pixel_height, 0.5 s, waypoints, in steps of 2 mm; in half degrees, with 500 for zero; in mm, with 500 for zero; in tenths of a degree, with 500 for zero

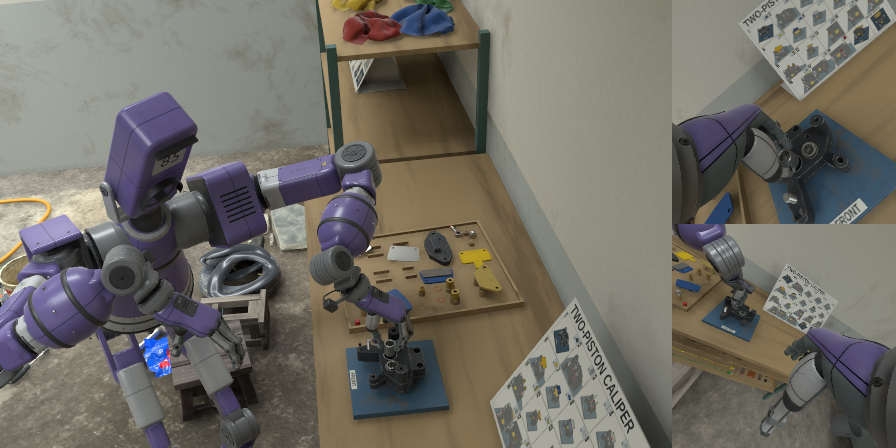R -298 925 1003, 1 100 0, 99 -1 -14, 96, tips 15 -12 123, 21 106 124, 4 106 125, -13 107 122. L 32 1102 1191, 3 100 -2, -99 3 11, 18, tips 14 -29 124, 23 -61 125, 6 -62 125, -10 -43 55. Base. Camera 2014, -4 55 83, 100 7 0

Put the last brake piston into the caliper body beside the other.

L389345453500500500484t500488497i499506498m500507497r500500500 B500500500
